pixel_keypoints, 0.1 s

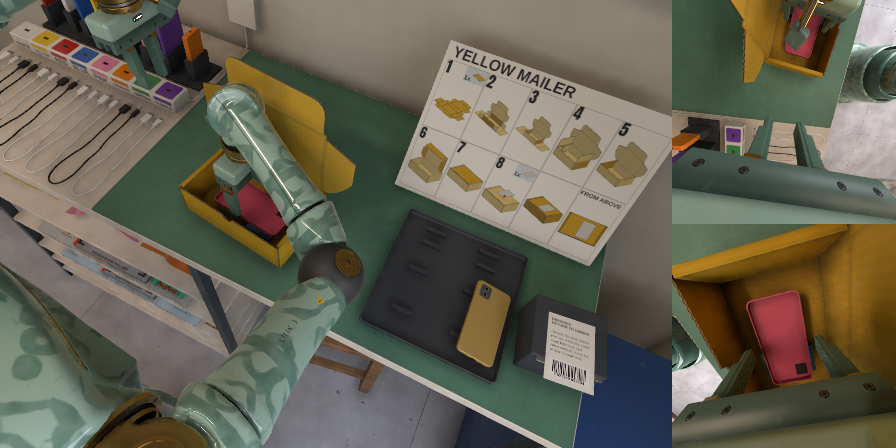R -163 -60 842, -6 54 84, 54 -69 48, 83. L -314 -255 747, 2 58 81, -52 70 -49, 29. Base. Camera 747, 7 -54 -84

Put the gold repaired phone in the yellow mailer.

R411368447399465452435410455 L287172499 B500500500
